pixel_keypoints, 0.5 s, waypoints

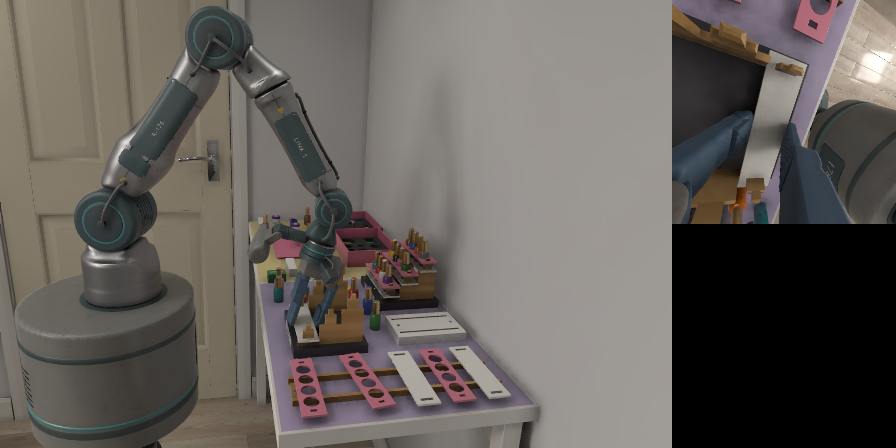R -86 197 1054, -32 92 20, -93 -26 -27, 39. Base. Camera 1305, 3 -96 -28

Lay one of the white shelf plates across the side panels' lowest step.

R476562500474645502442634498 B500500500
